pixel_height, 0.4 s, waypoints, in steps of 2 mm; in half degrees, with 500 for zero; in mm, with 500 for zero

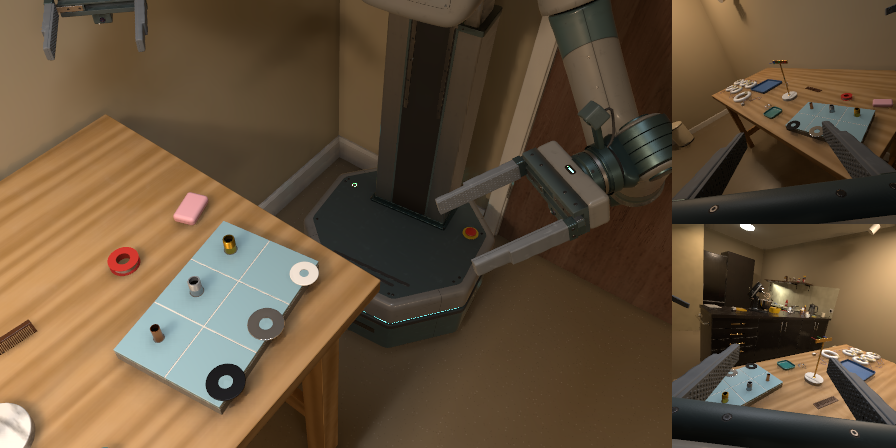R -383 548 839, 21 7 -98, -98 -3 -21, 128. L 167 602 498, -91 32 -28, -25 14 96, 110. Camera 1669, 0 76 65, 100 0 0

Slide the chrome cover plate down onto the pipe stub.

R094044560500500500500 L363256506513496472492
